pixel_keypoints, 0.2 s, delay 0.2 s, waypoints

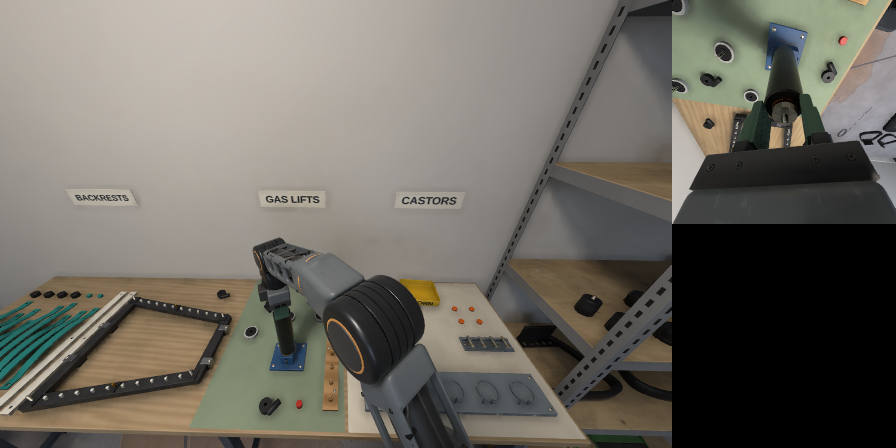R -158 239 640, 0 87 49, 36 46 -81, 38. Base. Camera 766, 0 -87 -49

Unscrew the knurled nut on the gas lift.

R439576500443619476445627525 B501500500
